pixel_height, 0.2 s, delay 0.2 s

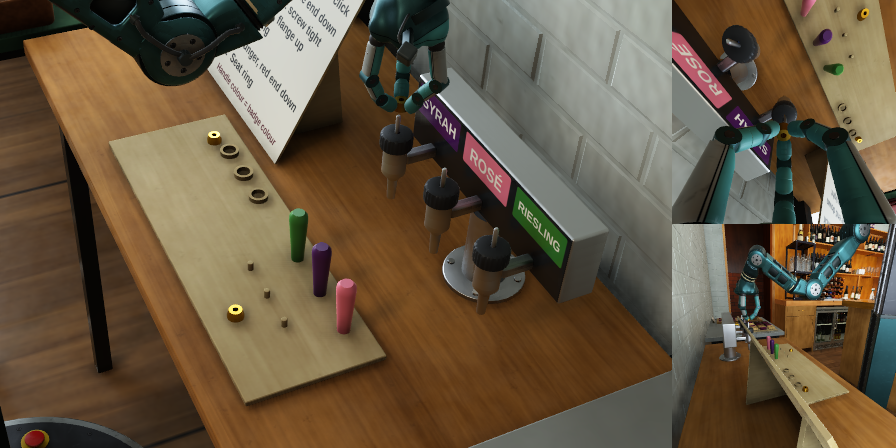R 115 778 1126, 0 100 0, -82 0 57, 13, tips 0 -15 152, 12 7 152, -13 8 152. Base. Camera 1010, 3 66 75, 100 -4 0

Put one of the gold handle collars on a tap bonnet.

R399104221500500500487t500509496i488492493m511492493 B500500500
